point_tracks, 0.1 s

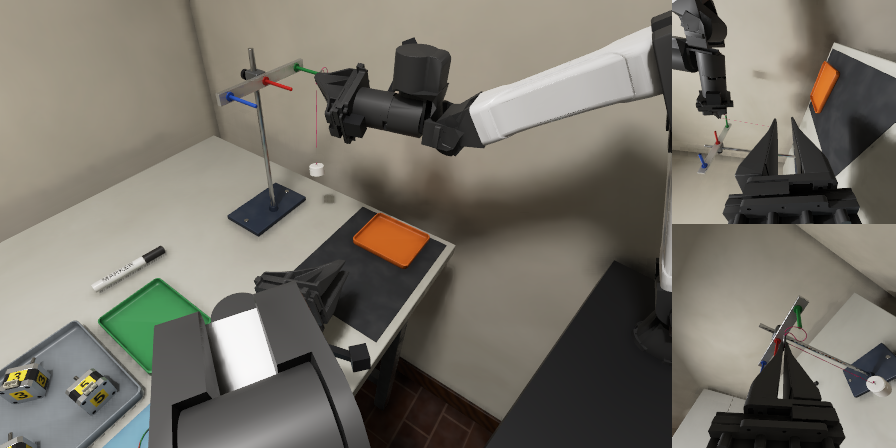R -24 -247 625, -89 -29 35, 19 47 86, 2. L 7 71 557, 44 -58 68, 25 81 53, 19. Camera 557, 0 -74 -67
0: (387.4, 88.5, 0.582)
1: (319.3, 71.5, 0.615)
2: (322.2, 82.2, 0.634)
10: (299.2, 332.6, 0.475)
11: (342.8, 279.5, 0.567)
12: (336.4, 260.2, 0.546)

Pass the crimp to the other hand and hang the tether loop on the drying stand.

0: (386.5, 88.1, 0.583)
1: (318.5, 71.6, 0.616)
2: (321.2, 81.2, 0.633)
10: (299.2, 332.6, 0.475)
11: (342.7, 279.4, 0.567)
12: (336.4, 260.3, 0.546)
